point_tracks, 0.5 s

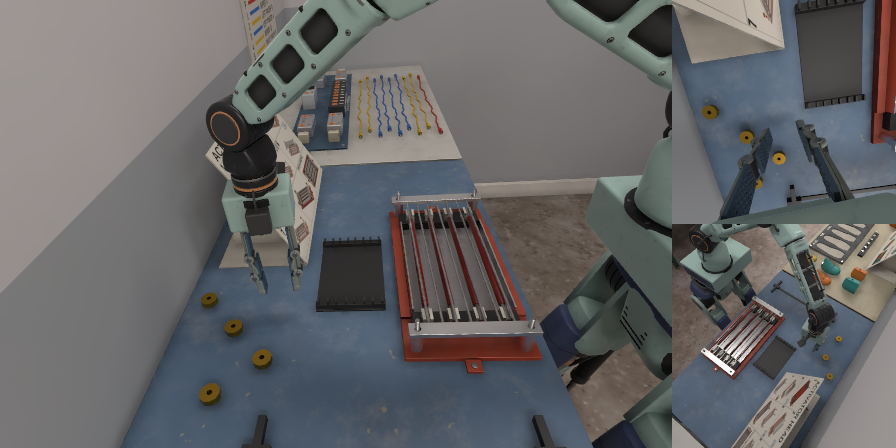R -97 92 693, 9 82 57, 99 -12 0, 44. Base. Camera 564, -8 -81 -57
0: (263.7, 219.3, 0.625)
1: (258.5, 279.9, 0.693)
2: (296.2, 275.4, 0.693)
base: (0.000, 0.000, 0.000)

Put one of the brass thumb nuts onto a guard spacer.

0: (208.4, 248.7, 0.624)
1: (208.6, 306.6, 0.691)
2: (245.5, 301.5, 0.694)
